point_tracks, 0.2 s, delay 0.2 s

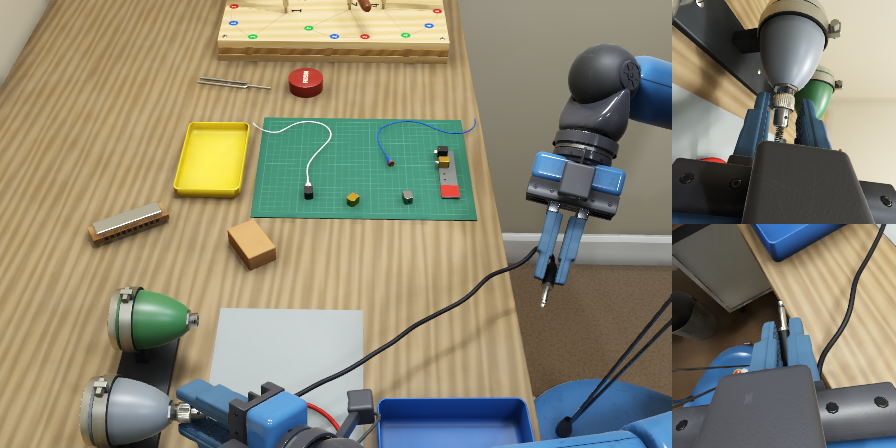R 235 52 844, -28 96 -6, -93 -25 25, 11. L -132 176 730, -76 -20 62, 1 -95 -30, 27. Base. Camera 709, 0 -72 -70
0: (578.7, 165.5, 0.851)
1: (564.9, 274.2, 0.840)
2: (536.0, 266.4, 0.848)
10: (287.6, 457.9, 0.656)
11: (194.5, 386.7, 0.723)
12: (196.9, 430.4, 0.737)
base: (0.000, 0.000, 0.000)

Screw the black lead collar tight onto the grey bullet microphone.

0: (578.8, 165.3, 0.851)
1: (559.7, 272.6, 0.842)
2: (541.3, 267.6, 0.847)
10: (288.4, 477.2, 0.664)
11: (193.3, 391.7, 0.716)
12: (198.0, 427.1, 0.742)
